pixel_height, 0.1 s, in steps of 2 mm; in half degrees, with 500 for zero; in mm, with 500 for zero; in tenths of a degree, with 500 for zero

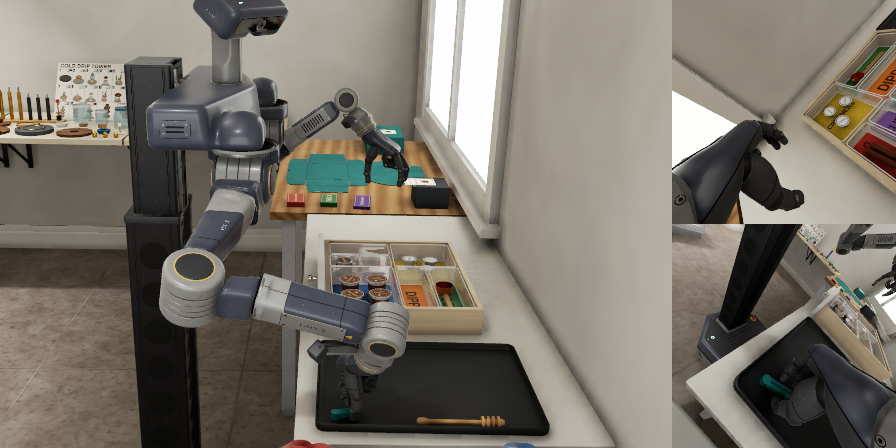R 43 732 1130, 0 100 0, -28 0 96, 12, tips 15 28 124, 15 66 125, 7 43 74, -10 40 66, -21 39 60. L 143 549 1949, 0 100 0, -97 0 24, 70, tips 15 -4 124, 24 -89 126, 6 -89 125, -10 -40 66, -21 -39 60. Base. Camera 1531, 1 33 94, 100 -2 0

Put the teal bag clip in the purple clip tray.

R350407400500500500494t500503500i500496500m500500499r500500500l500500500 L383179491500500500501t500500500i500500500m500500500r500500500l500500500 B500500500
